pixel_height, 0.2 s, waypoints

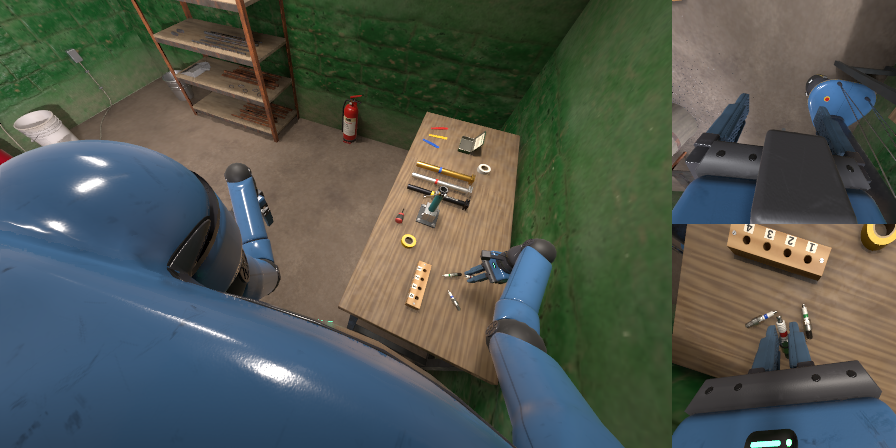R 482 797 274, -39 92 -1, -3 -1 100, 17. L -296 740 495, 0 100 0, 86 0 -52, 94. Base. Camera 917, 0 85 53, 100 0 0

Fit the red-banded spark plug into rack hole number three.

R466276126500513514483 L258215178 B500500500
